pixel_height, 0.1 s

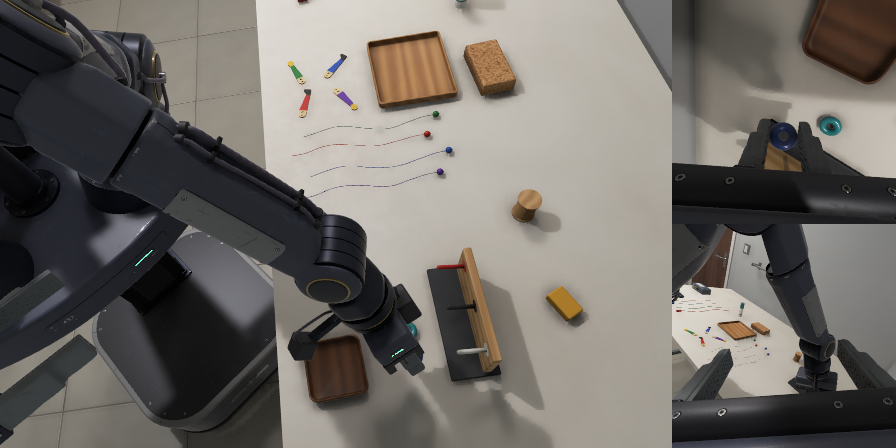R -270 368 116, 71 7 70, 66 -41 -63, 110. L 33 638 136, 35 91 -23, -38 37 85, 29. Camera 711, -9 88 46, 100 10 0

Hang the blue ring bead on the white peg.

R058315343500500500500 L420361068511510480471
